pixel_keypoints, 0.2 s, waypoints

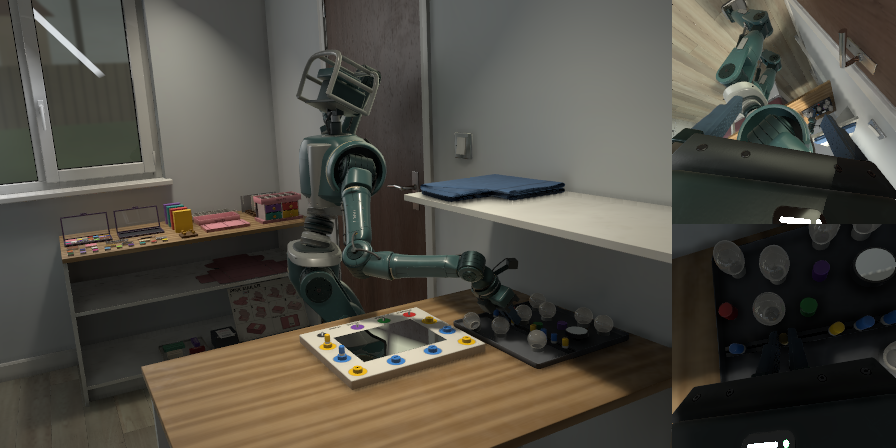R 459 243 1532, 61 67 42, 44 15 -89, 12. L 21 -300 2342, 27 89 -36, 86 -39 -32, 110. Base. Camera 618, -6 -98 -21

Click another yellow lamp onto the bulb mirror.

R652588498672630495677633502 B500500500
